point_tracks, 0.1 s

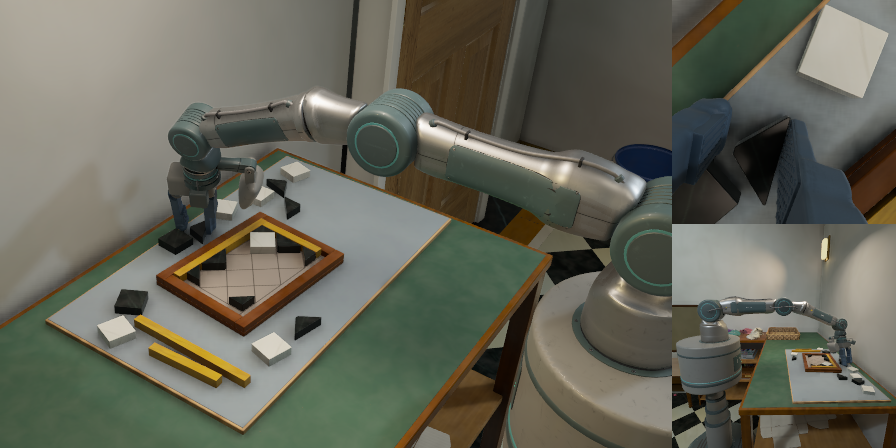R -250 1 1641, -5 64 77, 100 8 -1, 37. Base. Camera 972, 6 -82 -56
0: (201.1, 181.7, 1.549)
1: (191.2, 222.5, 1.641)
2: (220.4, 224.9, 1.641)
base: (0.000, 0.000, 0.000)

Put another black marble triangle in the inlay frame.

0: (201.2, 181.5, 1.549)
1: (195.3, 222.6, 1.641)
2: (216.3, 224.3, 1.641)
